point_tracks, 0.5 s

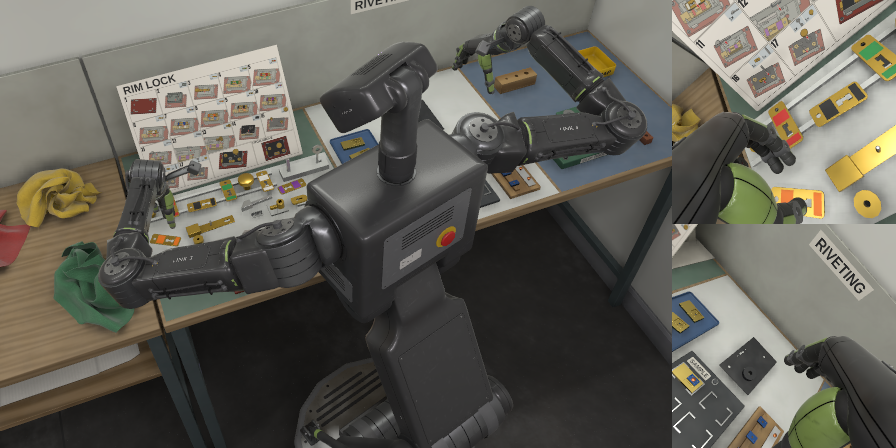R 334 -356 1693, 2 65 76, -59 -61 53, 96, tips 15 -12 123, 21 106 124, 4 106 125, -13 107 122, -28 104 102. L -404 -15 1702, 12 78 62, 34 55 -76, 32, tips 15 -24 124, 23 -71 126, 6 -71 125, -10 -40 66, -22 -39 60. Base. Camera 2169, -2 -65 -76
0: (479.7, 33.8, 1.601)
1: (489.6, 88.1, 1.662)
2: (456.3, 64.2, 1.724)
3: (0.015, -0.012, 0.123)
4: (0.021, 0.106, 0.124)
5: (0.004, 0.106, 0.125)
6: (-0.013, 0.107, 0.122)
7: (-0.028, 0.104, 0.102)
10: (155.6, 176.5, 1.628)
11: (170.9, 222.7, 1.683)
12: (167.4, 211.1, 1.722)
13: (0.015, -0.024, 0.124)
14: (0.023, -0.071, 0.126)
15: (0.006, -0.071, 0.125)
16: (-0.010, -0.040, 0.066)
17: (-0.022, -0.039, 0.060)
base: (0.000, 0.000, 0.000)

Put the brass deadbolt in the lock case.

0: (479.7, 33.8, 1.601)
1: (489.6, 88.2, 1.662)
2: (456.3, 64.3, 1.723)
10: (169.8, 177.9, 1.618)
11: (172.5, 224.6, 1.678)
12: (183.0, 207.8, 1.723)
13: (0.015, -0.018, 0.124)
14: (0.023, -0.075, 0.126)
15: (0.006, -0.076, 0.125)
17: (-0.021, -0.039, 0.059)
